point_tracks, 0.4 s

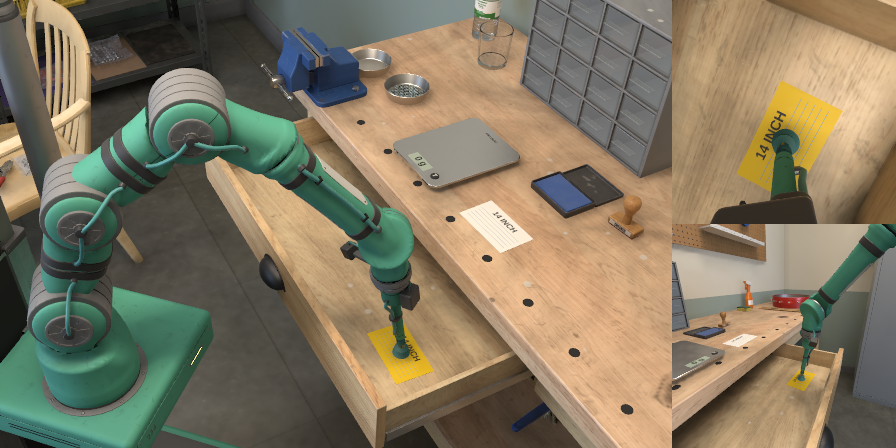R 124 242 1455, 15 72 68, -52 64 -57, 40. Camera 1865, 0 -75 -67
0: (395.7, 312.1, 1.374)
1: (409.2, 341.7, 1.472)
2: (394.0, 365.5, 1.438)

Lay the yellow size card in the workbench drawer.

0: (395.0, 305.2, 1.360)
1: (408.8, 335.4, 1.459)
2: (393.4, 359.3, 1.425)
